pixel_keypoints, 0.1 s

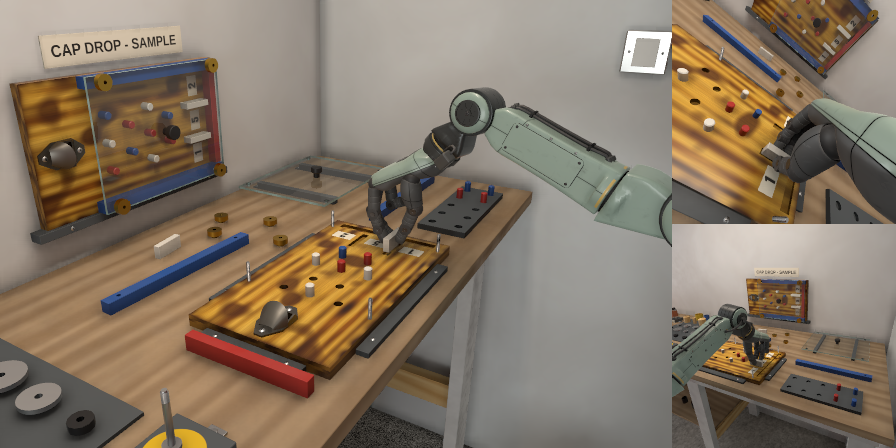R 102 16 1010, -1 92 39, -85 -22 47, 7, tips 20 42 148, 31 68 150, 9 68 149, -14 51 68. Base. Camera 455, 0 -92 -39

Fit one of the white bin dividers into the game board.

R560418500560515503551511499t501512496i499494498m499493497r500500500 B500500500
